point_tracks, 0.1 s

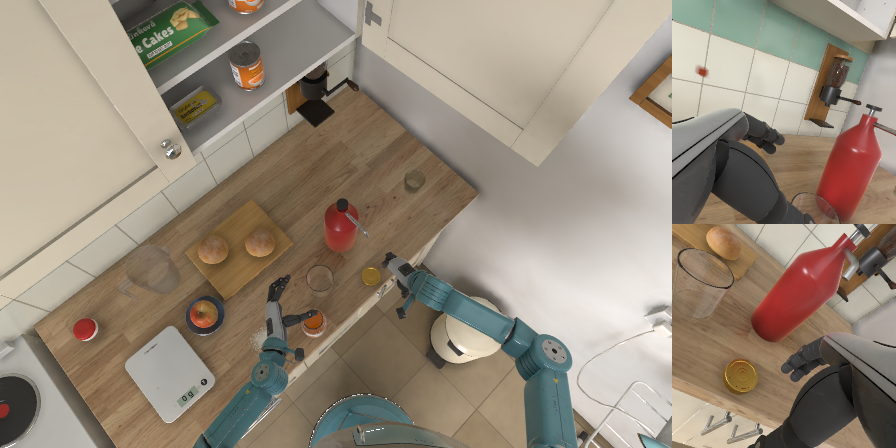R 168 157 1295, -1 38 92, -47 -82 33, 85, tips 15 -3 125, 21 97 126, 4 97 125. L -96 190 1204, 60 -42 68, 63 77 -9, 96, tips 15 11 123, 21 -105 124, 4 -105 125. Camera 2279, 1 -37 -93
0: (400.4, 266.0, 1.184)
1: (404.1, 294.6, 1.278)
2: (385.1, 262.7, 1.313)
3: (0.015, -0.003, 0.125)
4: (0.021, 0.097, 0.126)
5: (0.004, 0.097, 0.125)
10: (266.2, 321.2, 1.123)
11: (312.3, 312.7, 1.199)
12: (284.7, 278.2, 1.209)
13: (0.015, 0.011, 0.123)
14: (0.021, -0.105, 0.124)
15: (0.004, -0.105, 0.125)

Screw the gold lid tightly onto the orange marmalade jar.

0: (386.2, 261.2, 1.212)
1: (390.7, 289.4, 1.306)
2: (372.4, 258.0, 1.340)
10: (260.5, 343.5, 1.141)
11: (308.8, 330.1, 1.202)
12: (279.4, 297.5, 1.218)
14: (0.021, -0.105, 0.125)
15: (0.004, -0.105, 0.126)
